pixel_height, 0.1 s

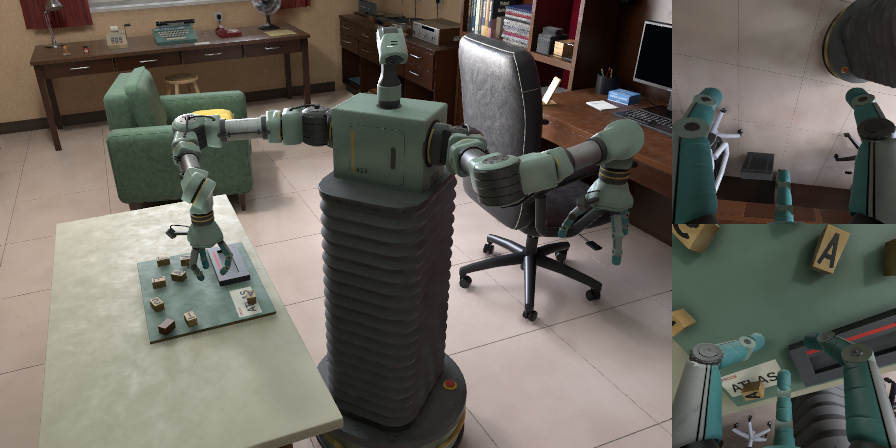R -368 858 1379, -1 100 0, 52 1 85, 52, tips 0 -34 146, 30 17 147, -29 17 147. L 578 676 1174, 0 100 0, -88 0 48, 142, tips 0 82 147, 71 -41 147, -71 -41 147. Base. Camera 927, -1 47 88, 100 3 0

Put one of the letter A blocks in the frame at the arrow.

R235276068500483499501t500500500i500500500m500500500 L600239251 B500500500
